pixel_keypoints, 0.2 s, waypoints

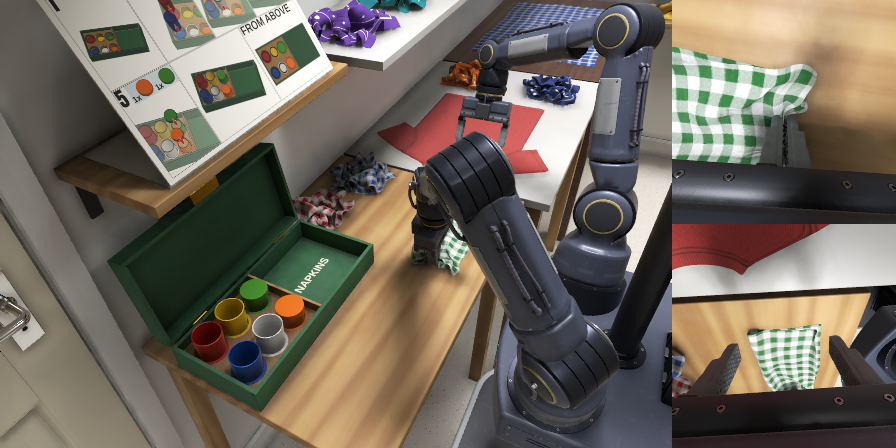R 357 -190 1267, -11 93 34, 87 26 -42, 90. L 218 75 1123, 13 69 72, -47 68 -56, 2. Base. Camera 802, -8 -77 -64

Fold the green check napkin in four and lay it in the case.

L596493500594556498599542502 B500500500
